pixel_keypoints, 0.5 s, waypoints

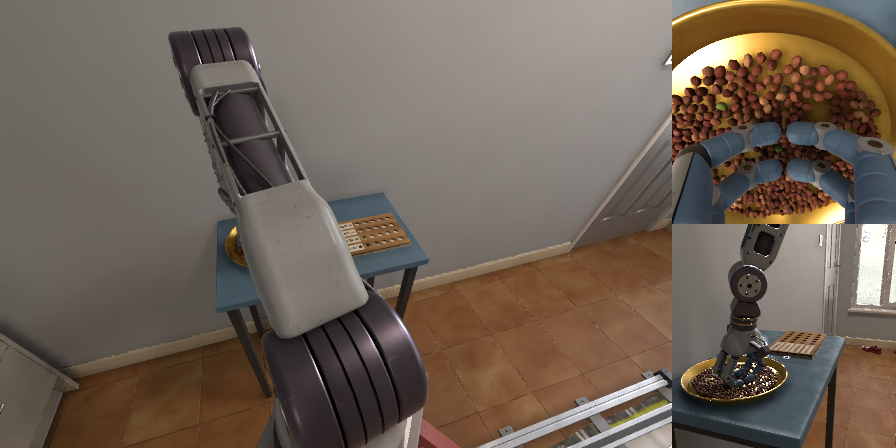R -249 69 966, 3 61 80, -99 -11 12, 4, tips 18 -9 131, 18 10 130, -18 10 131, -18 -10 131. Head -69 42. Camera 707, 0 -75 -67

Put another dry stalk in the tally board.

R416501508430534507420532508t500500500i500500501m500500500r500500500
